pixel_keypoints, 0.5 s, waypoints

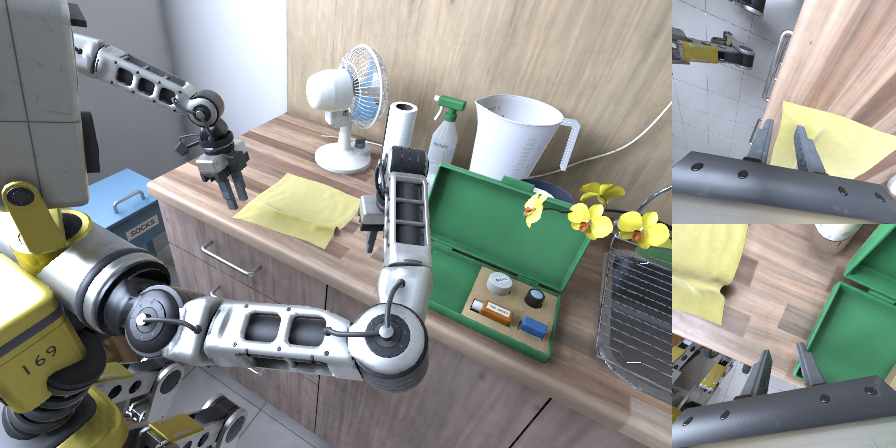R 90 43 774, -9 64 76, 99 0 12, 35. L -222 -55 878, 16 83 53, 38 -55 74, 30. Base. Camera 573, 7 -78 -62

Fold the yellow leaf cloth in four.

R522451553497519527514505554 L384389500 B499500500
